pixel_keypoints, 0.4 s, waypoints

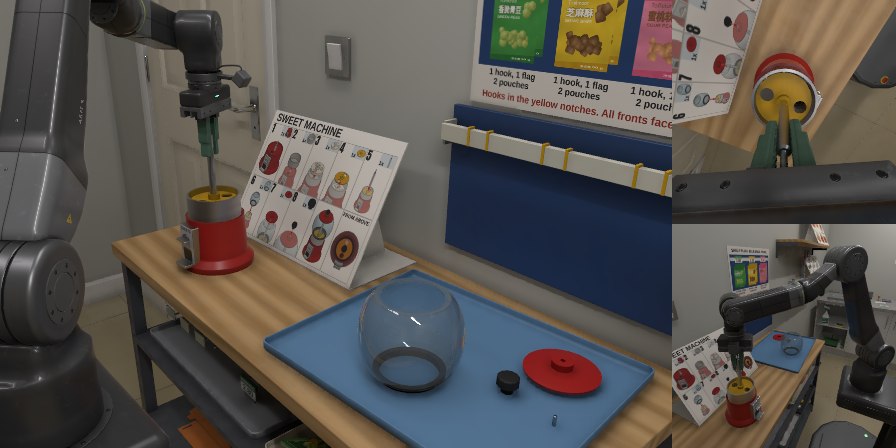R -250 -148 1227, 0 93 38, -36 35 -87, 13. Base. Camera 560, 0 -93 -37

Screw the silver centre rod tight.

R369296500379386491368388509 B500500500
